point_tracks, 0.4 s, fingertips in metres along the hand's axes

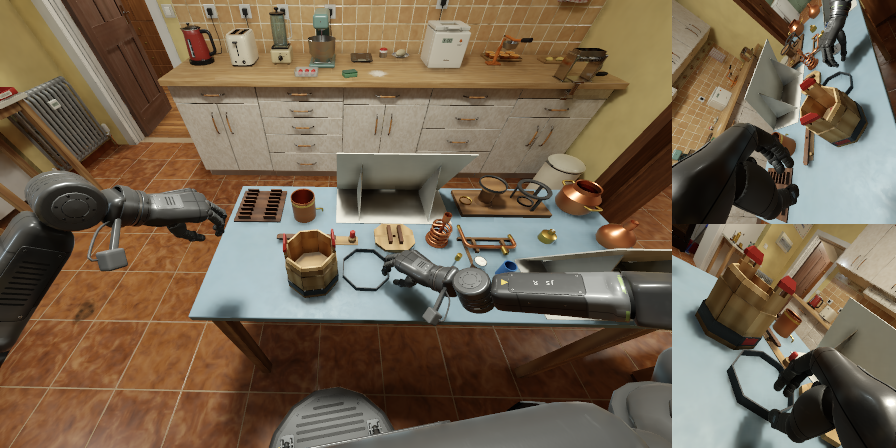R 156 144 686, -25 42 87, -62 -76 18, 21, tips 15 29 125, 24 65 126, 6 65 126, -10 40 66, -22 39 59. L -274 19 533, -3 45 89, -85 46 -26, 19, tips 15 -30 124, 23 -64 125, 6 -64 125, -10 -40 67, -22 -39 60. Base. Head -8 48. Camera 671, 0 -67 -74
0: (414.2, 263.1, 0.581)
1: (396.3, 281.1, 0.682)
2: (386.3, 269.2, 0.690)
3 thumb: (0.015, 0.029, 0.125)
4 index: (0.024, 0.065, 0.126)
5 middle: (0.006, 0.065, 0.126)
6 ring: (-0.010, 0.040, 0.066)
7 little: (-0.022, 0.039, 0.059)
10: (177.5, 202.8, 0.426)
11: (198.4, 236.4, 0.528)
12: (216.5, 227.8, 0.538)
13 thumb: (0.015, -0.030, 0.124)
14 index: (0.023, -0.064, 0.125)
15 middle: (0.006, -0.064, 0.125)
16 ring: (-0.010, -0.040, 0.067)
17 little: (-0.022, -0.039, 0.060)
base: (0.000, 0.000, 0.000)
head: (-0.145, 0.835)

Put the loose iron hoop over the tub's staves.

0: (409.3, 267.8, 0.601)
1: (392.5, 284.5, 0.702)
2: (382.9, 272.9, 0.709)
7 little: (-0.021, 0.040, 0.059)
10: (177.8, 202.7, 0.426)
11: (198.8, 236.3, 0.528)
12: (216.6, 227.8, 0.538)
14 index: (0.023, -0.063, 0.125)
15 middle: (0.006, -0.065, 0.125)
16 ring: (-0.009, -0.040, 0.066)
17 little: (-0.021, -0.039, 0.060)
head: (-0.147, 0.834)
